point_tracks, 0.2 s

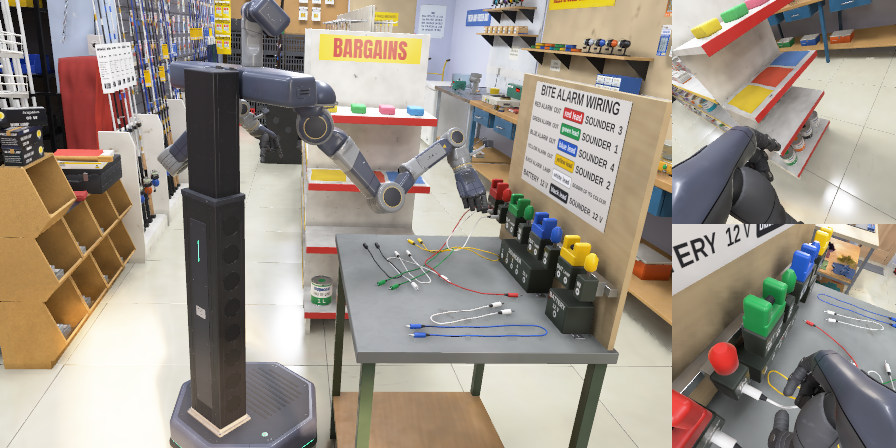R 457 -44 1734, 31 80 52, 12 51 -85, 8, tips 17 31 106, 18 64 108, 7 44 74, -9 40 66, -22 39 60. L -250 -259 2143, 18 96 20, -52 26 -81, 72, tips 15 12 123, 15 -106 124, 6 -44 74, -10 -40 66, -21 -39 59. Base. Camera 661, 5 -94 -33
0: (473.2, 177.1, 1.672)
1: (478.5, 206.9, 1.746)
2: (481.6, 211.3, 1.722)
3: (0.017, 0.031, 0.106)
4: (0.018, 0.064, 0.108)
5: (0.007, 0.044, 0.074)
6: (-0.009, 0.040, 0.066)
7: (-0.022, 0.039, 0.060)
10: (264.7, 125.8, 2.120)
11: (263.5, 158.5, 2.106)
12: (278.1, 154.7, 2.181)
13: (0.015, 0.012, 0.123)
14: (0.015, -0.106, 0.124)
15: (0.006, -0.044, 0.074)
16: (-0.010, -0.040, 0.066)
17: (-0.021, -0.039, 0.059)
base: (0.000, 0.000, 0.000)

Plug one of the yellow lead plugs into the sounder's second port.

0: (469.9, 179.8, 1.671)
1: (473.6, 209.1, 1.749)
2: (477.8, 213.3, 1.726)
3: (0.017, 0.030, 0.106)
4: (0.018, 0.063, 0.108)
7: (-0.021, 0.039, 0.060)
10: (264.8, 125.8, 2.120)
11: (263.5, 158.5, 2.106)
12: (278.1, 154.7, 2.181)
14: (0.016, -0.106, 0.124)
17: (-0.022, -0.038, 0.060)
